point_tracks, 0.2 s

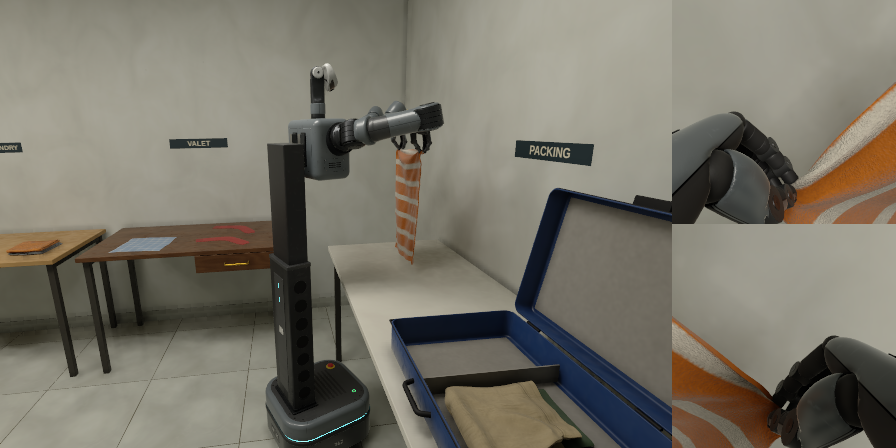R 396 -342 1774, 18 95 27, 96 -23 18, 0, tips 20 42 121, 25 61 126, 6 58 125, -13 51 121. L 341 -407 2051, 17 95 28, -98 19 -7, 0, tips 18 -45 120, 25 -59 125, 6 -60 126, -13 -52 121. Base. Camera 723, -2 -97 -25
0: (417.2, 122.9, 1.742)
1: (418.3, 149.6, 1.772)
2: (422.3, 148.8, 1.776)
3: (0.020, 0.042, 0.121)
4: (0.025, 0.061, 0.126)
5: (0.006, 0.058, 0.125)
6: (-0.013, 0.051, 0.121)
10: (395.8, 124.4, 2.017)
11: (396.7, 147.5, 2.050)
12: (400.3, 146.8, 2.051)
13: (0.018, -0.045, 0.120)
14: (0.025, -0.059, 0.125)
15: (0.006, -0.060, 0.126)
16: (-0.013, -0.052, 0.121)
base: (0.000, 0.000, 0.000)

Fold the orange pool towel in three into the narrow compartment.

0: (417.6, 122.2, 1.741)
1: (418.8, 149.0, 1.772)
2: (422.7, 148.1, 1.775)
3: (0.022, 0.071, 0.106)
4: (0.023, 0.036, 0.115)
5: (0.006, 0.046, 0.119)
10: (396.0, 123.7, 2.016)
11: (396.9, 146.8, 2.049)
12: (400.5, 146.1, 2.051)
13: (0.022, -0.071, 0.106)
14: (0.023, -0.038, 0.115)
15: (0.006, -0.046, 0.119)
16: (-0.013, -0.051, 0.121)
